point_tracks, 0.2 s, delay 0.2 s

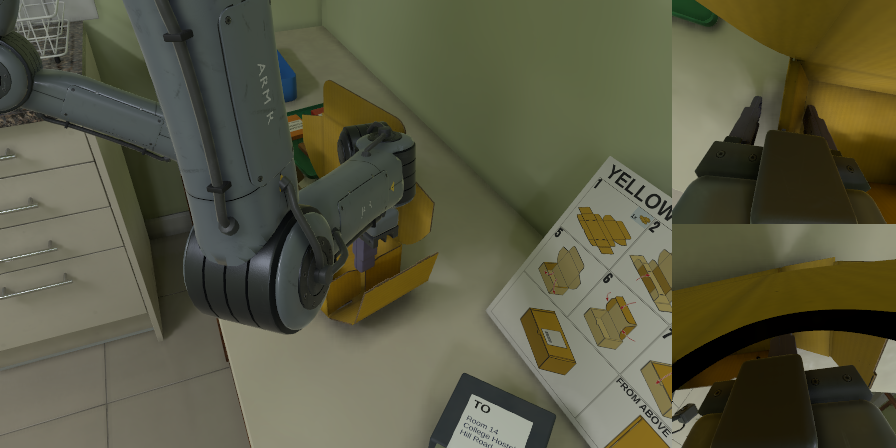R 46 60 855, 2 77 64, 59 50 -63, 0. L -70 -23 1036, 35 50 79, 59 54 -60, 61. Base. Camera 1461, -1 -78 -63
0: (365.1, 200.7, 0.779)
1: (359.7, 256.9, 0.861)
2: (367.5, 263.7, 0.849)
10: (271.2, 176.4, 0.942)
11: (310.4, 222.5, 1.012)
12: (287.8, 200.8, 1.061)
base: (0.000, 0.000, 0.000)

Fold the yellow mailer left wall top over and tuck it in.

0: (364.9, 206.5, 0.782)
1: (359.4, 262.3, 0.864)
2: (367.2, 269.1, 0.852)
10: (271.0, 176.5, 0.942)
11: (302.8, 215.4, 1.028)
12: (294.5, 207.4, 1.046)
